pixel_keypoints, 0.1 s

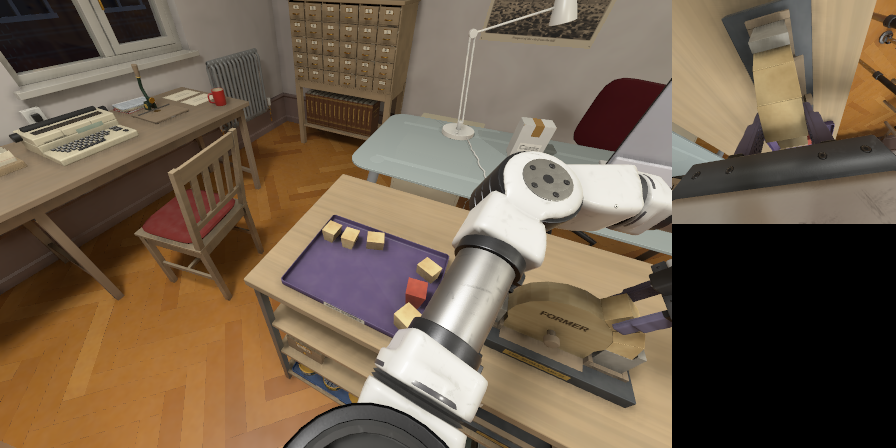R 510 160 484, -31 57 76, -47 61 -64, 50. Base. Camera 618, 0 -73 -68

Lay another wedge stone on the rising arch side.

R866593499778605508787662490 B500500500
